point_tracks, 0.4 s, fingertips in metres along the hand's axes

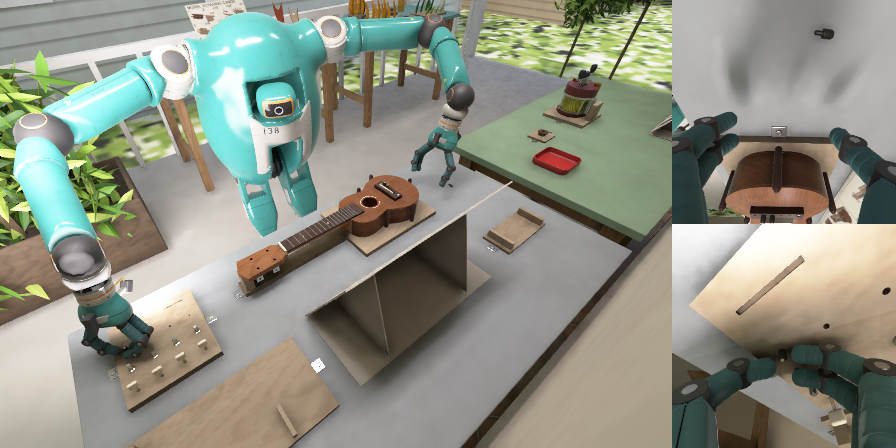R -432 264 664, 4 89 45, 100 -5 1, 13, tips 0 -15 130, 12 15 130, -12 14 130. L 293 -156 1018, -21 82 53, 58 54 -61, 89, tips 0 54 145, 12 -53 147, -12 -53 147. Base. Camera 646, -3 -73 -68
0: (102.4, 306.8, 0.610)
1: (115.6, 352.7, 0.664)
2: (131.7, 351.9, 0.664)
3 thumb: (0.000, -0.015, 0.130)
4 index: (0.012, 0.015, 0.130)
5 middle: (-0.012, 0.014, 0.130)
10: (443.4, 136.2, 0.955)
11: (442.1, 181.2, 0.984)
12: (415.8, 165.6, 1.051)
13 thumb: (0.000, 0.054, 0.145)
14 index: (0.012, -0.053, 0.147)
15 middle: (-0.012, -0.053, 0.147)
base: (0.000, 0.000, 0.000)

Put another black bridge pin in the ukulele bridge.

0: (102.2, 306.4, 0.611)
1: (115.4, 352.3, 0.665)
2: (131.5, 351.4, 0.666)
